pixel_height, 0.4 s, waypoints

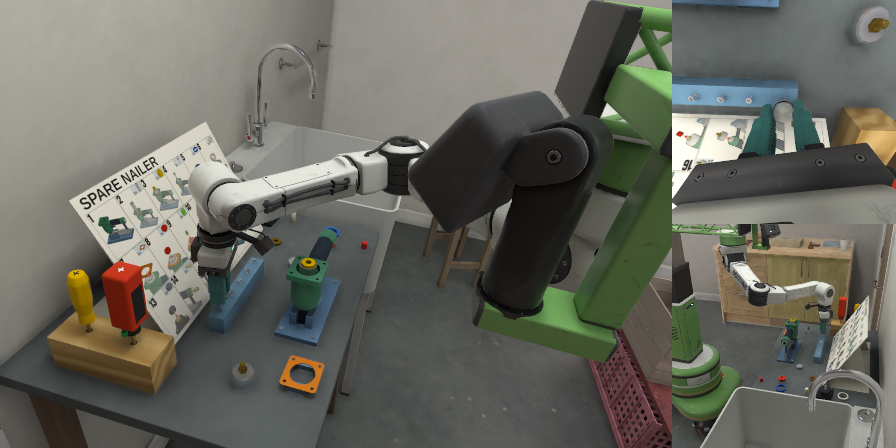R -160 566 635, 0 100 0, -2 0 -100, 25. Base. Camera 657, 6 52 85, 99 -11 0

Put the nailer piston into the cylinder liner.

R224262161500500500490 B500500500
